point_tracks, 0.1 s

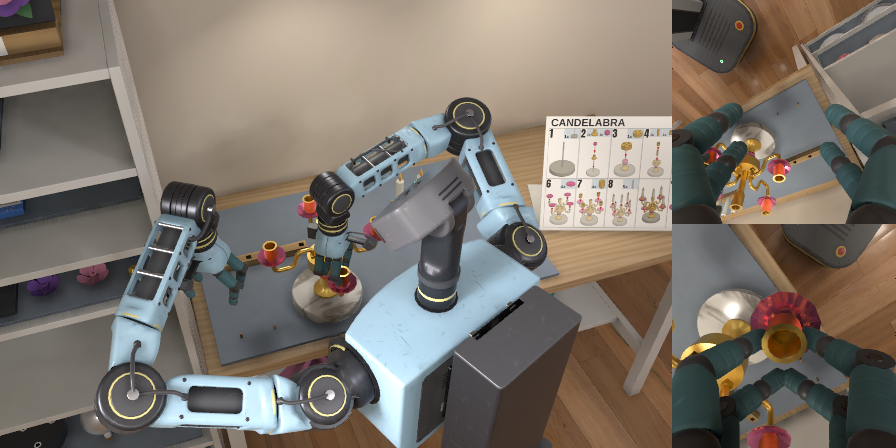R -5 102 1466, 1 72 69, -34 66 -67, 22, tips 18 -19 130, 19 20 130, -19 5 126, -19 -5 126. L -219 115 1248, 6 66 75, -97 -14 19, 65, tips 18 40 131, 19 -41 131, -19 -40 131, -19 40 131. Base. Camera 1285, -3 -73 -68
0: (331.9, 230.6, 1.382)
1: (336.2, 263.8, 1.480)
2: (329.5, 277.9, 1.451)
3: (0.018, -0.019, 0.130)
4: (0.019, 0.020, 0.130)
5: (-0.019, 0.005, 0.126)
6: (-0.019, -0.005, 0.126)
10: (200.4, 244.2, 1.158)
11: (192.0, 282.8, 1.256)
12: (235.9, 290.1, 1.240)
13: (0.018, 0.040, 0.131)
14: (0.019, -0.041, 0.131)
15: (-0.019, -0.040, 0.131)
16: (-0.019, 0.040, 0.131)
base: (0.000, 0.000, 0.000)

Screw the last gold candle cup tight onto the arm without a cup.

0: (332.3, 229.7, 1.383)
1: (336.4, 265.5, 1.475)
2: (330.6, 274.2, 1.458)
3: (0.018, 0.006, 0.117)
4: (0.019, -0.018, 0.108)
5: (-0.019, -0.020, 0.109)
6: (-0.019, 0.020, 0.109)
10: (200.6, 244.1, 1.158)
11: (192.0, 282.6, 1.256)
12: (236.2, 290.0, 1.240)
13: (0.019, 0.041, 0.131)
